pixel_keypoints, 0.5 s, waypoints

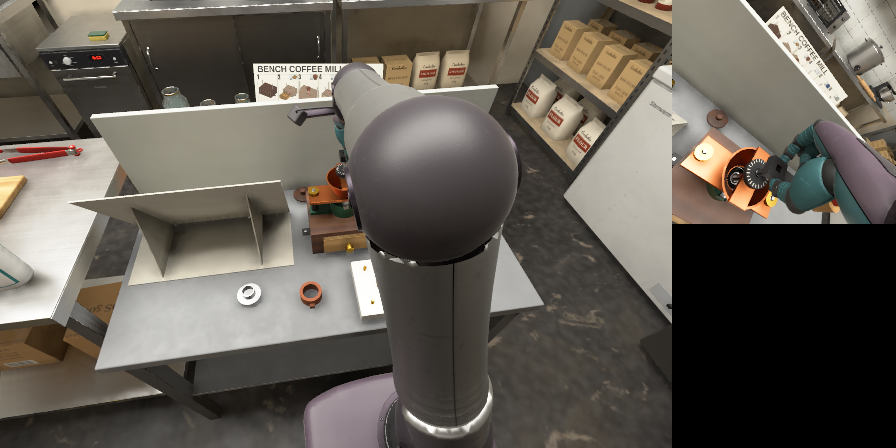R 28 -162 728, 14 62 77, -16 -75 64, 9, tips 16 30 124, 16 64 125, 7 45 63, -10 43 56, -22 42 51. Base. Head -9 50. Camera 1484, 0 -64 -77

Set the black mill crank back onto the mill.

R505330513511404517510395508t505538481i507462479m500500500r499500501l501499501 B500500500
